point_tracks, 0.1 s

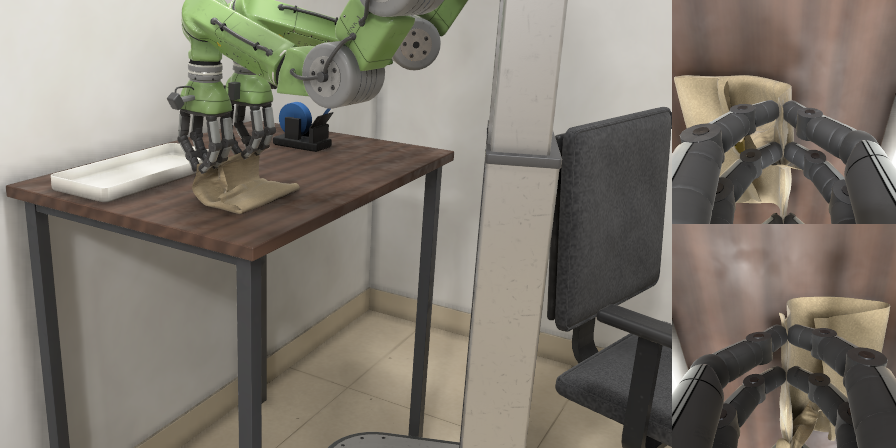R -173 -146 1547, -6 94 34, 85 22 -48, 0, tips 18 -4 148, 18 10 147, -18 9 147, -18 -6 148. L -237 -113 1441, -6 94 34, -85 -23 48, 0, tips 18 5 148, 18 -11 148, -18 -8 148, -18 7 148. Base. Camera 441, 3 -95 -32
0: (247.4, 86.3, 1.506)
1: (242.2, 146.9, 1.552)
2: (250.4, 148.7, 1.542)
3: (0.018, -0.004, 0.148)
4: (0.018, 0.010, 0.147)
5: (-0.018, 0.009, 0.147)
6: (-0.018, -0.006, 0.148)
10: (204.2, 95.0, 1.400)
11: (199.7, 159.7, 1.446)
12: (208.2, 161.8, 1.436)
13: (0.018, 0.005, 0.148)
14: (0.018, -0.011, 0.148)
15: (-0.018, -0.008, 0.148)
16: (-0.018, 0.007, 0.148)
base: (0.000, 0.000, 0.000)

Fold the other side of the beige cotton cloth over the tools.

0: (264.3, 80.4, 1.481)
1: (256.7, 141.5, 1.529)
2: (265.0, 143.8, 1.519)
3: (0.019, 0.016, 0.137)
4: (0.018, -0.018, 0.132)
5: (-0.018, -0.018, 0.132)
6: (-0.018, 0.022, 0.132)
10: (221.6, 88.8, 1.375)
11: (214.5, 154.2, 1.422)
12: (223.2, 156.7, 1.413)
13: (0.018, -0.016, 0.136)
14: (0.018, 0.019, 0.132)
15: (-0.018, 0.021, 0.131)
16: (-0.018, -0.022, 0.131)
